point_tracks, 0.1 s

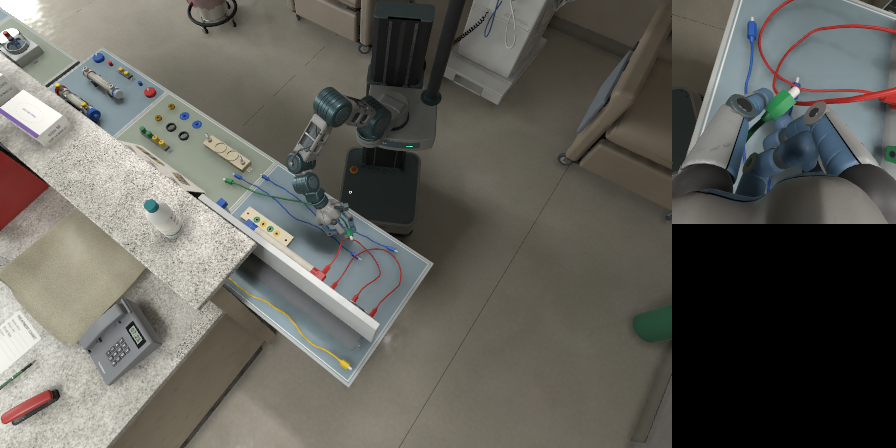R 33 32 1483, 52 66 55, -82 56 12, 10, tips 0 -31 167, -17 0 125, 0 -2 146, 23 0 95. Base. Camera 2247, -3 -41 -91
0: (326.9, 210.2, 1.418)
1: (347.0, 229.4, 1.482)
2: (340.5, 233.7, 1.485)
3: (0.000, -0.031, 0.167)
4: (-0.017, 0.000, 0.125)
5: (0.000, -0.002, 0.146)
6: (0.023, 0.000, 0.095)
base: (0.000, 0.000, 0.000)

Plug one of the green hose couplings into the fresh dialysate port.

0: (325.3, 207.6, 1.398)
1: (342.3, 230.5, 1.459)
2: (337.4, 232.8, 1.463)
3: (0.000, -0.011, 0.161)
4: (-0.020, 0.000, 0.121)
5: (0.000, -0.018, 0.132)
6: (0.023, 0.000, 0.099)
